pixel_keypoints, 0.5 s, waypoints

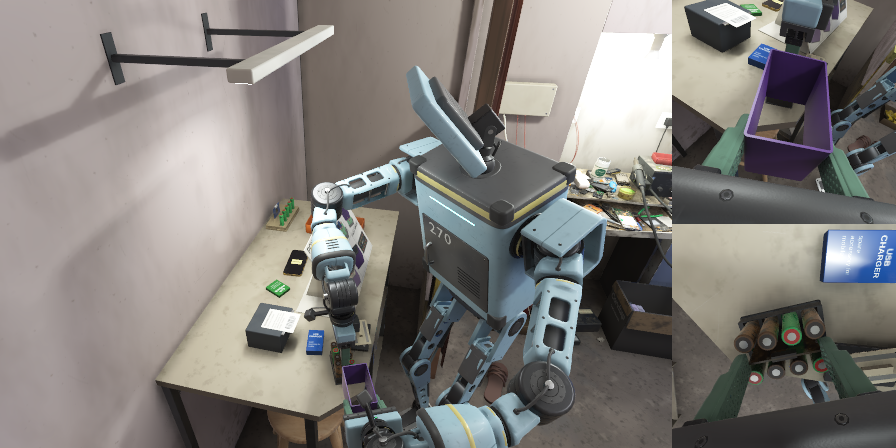R 18 349 1099, 2 84 54, -18 -53 83, 68. L 58 406 895, -16 -5 99, 98 -10 16, 59. Base. Camera 973, -1 -84 -55

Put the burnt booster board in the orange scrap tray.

R504606461508672465501640461 L538811500539761499510769501 B500500500
